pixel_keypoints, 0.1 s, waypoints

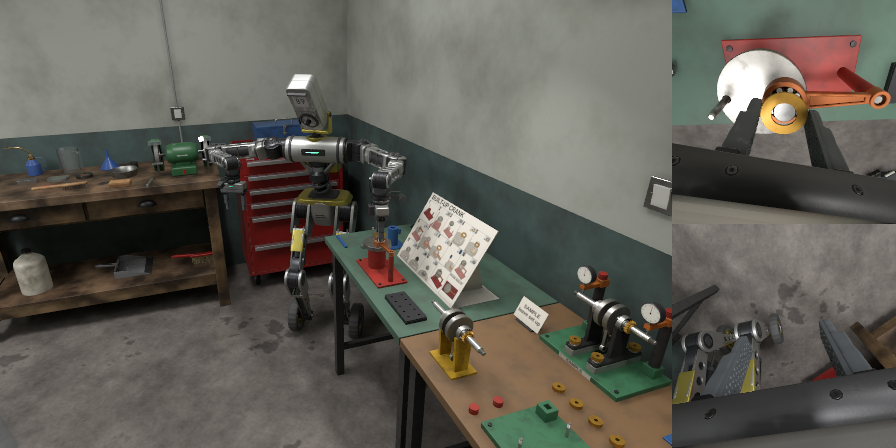R -465 -79 2075, 2 92 38, -97 -7 22, 70. L 167 33 1695, 2 92 39, 5 38 -92, 45. Base. Camera 850, -2 -92 -39

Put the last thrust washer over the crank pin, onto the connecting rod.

R397436500 L543467500544516503542508497 B500500500
